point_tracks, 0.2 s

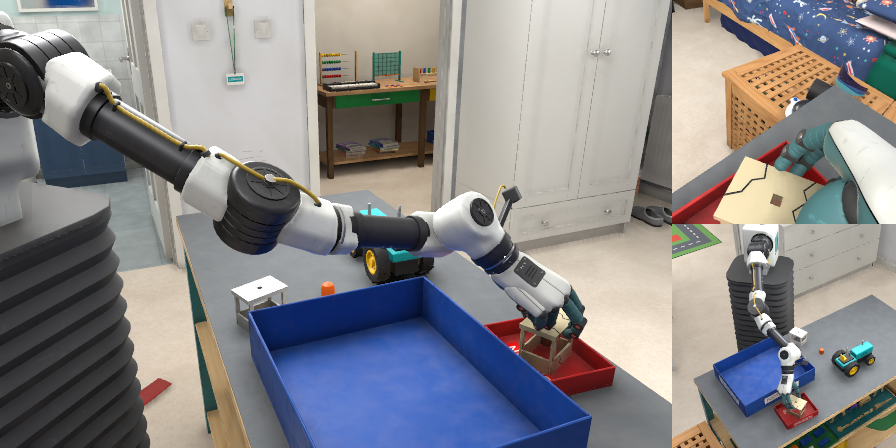R 338 152 899, 31 73 61, 72 24 -65, 54, tips 14 12 124, 24 81 125, 6 81 125, -10 43 56, -22 42 51. Base. Camera 561, -2 -93 -37
0: (541.2, 267.4, 0.825)
1: (525.8, 310.6, 0.923)
2: (570.8, 326.8, 0.875)
3: (0.014, 0.012, 0.124)
4: (0.024, 0.081, 0.125)
5: (0.006, 0.081, 0.125)
6: (-0.010, 0.043, 0.056)
7: (-0.022, 0.042, 0.051)
base: (0.000, 0.000, 0.000)

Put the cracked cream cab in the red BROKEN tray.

0: (539.8, 270.4, 0.828)
1: (529.4, 314.6, 0.921)
2: (565.3, 327.7, 0.882)
3: (0.015, 0.030, 0.121)
4: (0.023, 0.073, 0.124)
5: (0.006, 0.072, 0.123)
6: (-0.010, 0.044, 0.055)
7: (-0.021, 0.042, 0.051)
